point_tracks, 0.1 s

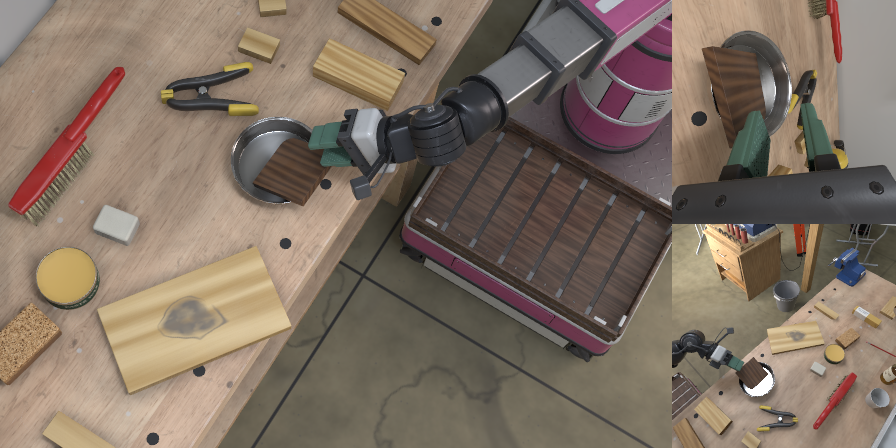R -17 -117 1637, -88 4 48, -42 -55 -72, 32. Camera 1609, 4 -36 -93
0: (396.0, 138.4, 1.579)
1: (331.4, 155.2, 1.656)
2: (316.5, 134.4, 1.618)

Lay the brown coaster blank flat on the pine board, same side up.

0: (416.7, 138.5, 1.624)
1: (347.8, 158.8, 1.687)
2: (335.9, 138.8, 1.647)
